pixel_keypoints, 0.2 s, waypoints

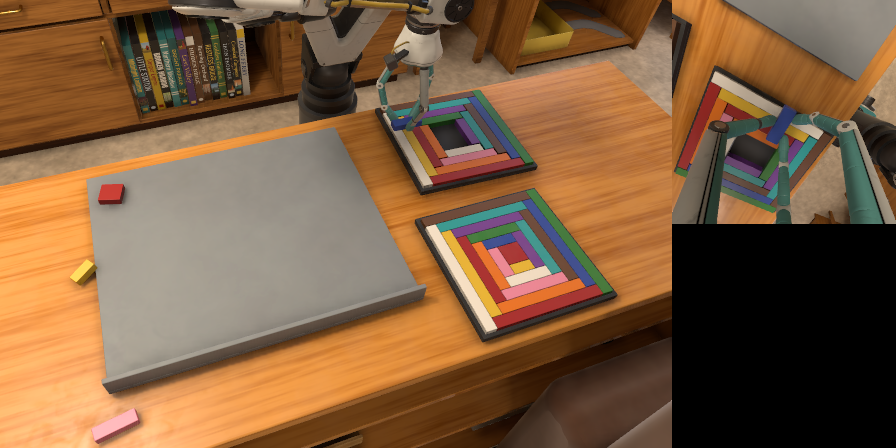R 139 -209 1085, -4 63 77, -31 -75 59, 26, tips 0 -19 201, 17 9 200, -17 9 200. Base. Camera 776, 4 -63 -78

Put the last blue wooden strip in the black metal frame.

R610261519603344522596329513t500509498i498494499m502494499 B500500500
